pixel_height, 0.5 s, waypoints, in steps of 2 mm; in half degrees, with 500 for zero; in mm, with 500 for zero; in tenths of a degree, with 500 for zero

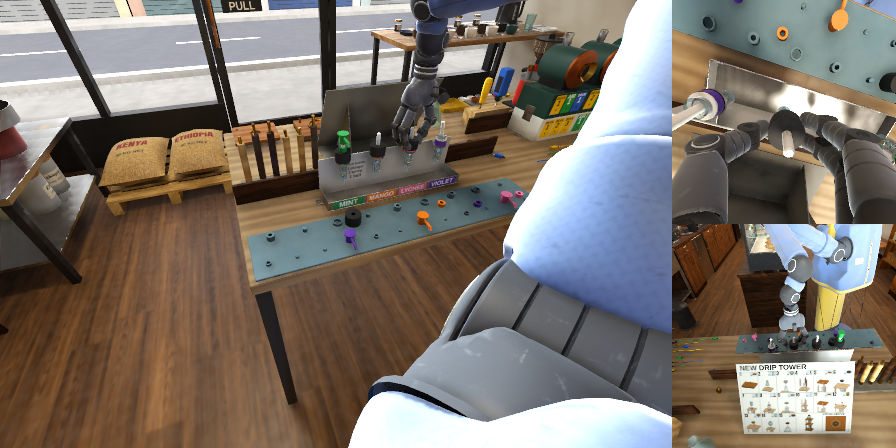R 229 413 852, -3 100 -2, -84 -3 -54, 36, tips 0 -29 176, 15 29 178, -15 30 178. Base. Camera 1374, 0 66 75, 100 0 0

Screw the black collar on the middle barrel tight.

R411139480499614501485t500511497i500492498m500489497 B500500500
